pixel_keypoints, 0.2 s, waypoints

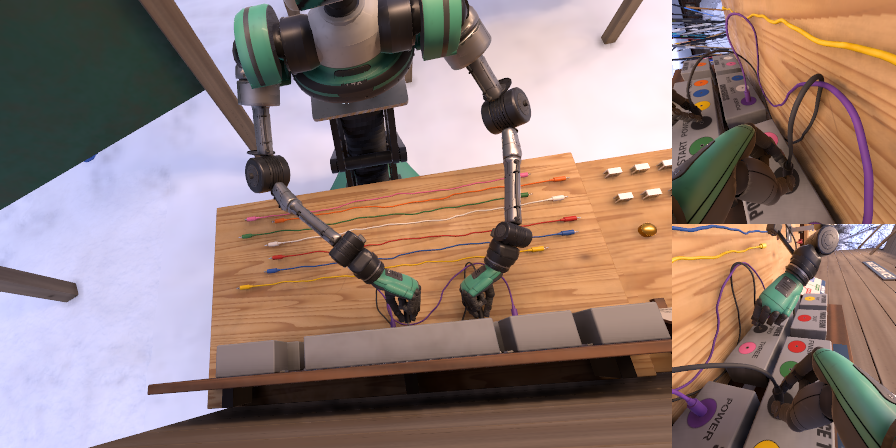R 165 214 820, 20 93 31, 97 -15 -18, 2, tips 15 35 125, 16 59 126, 7 45 64, -10 43 56, -22 41 51. L 373 226 902, 30 93 22, 93 -24 -27, 1, tips 14 -38 124, 16 -62 124, 7 -45 63, -10 -43 56, -22 -42 51. Base. Camera 1021, -18 -35 -92

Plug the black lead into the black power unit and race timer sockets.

R563570497567638498573638499t501509498i501491498m500500500r500499501l500500500 L634567503647631500642632498t501493498i501507498m500500500r500500500l500500500 B500500500
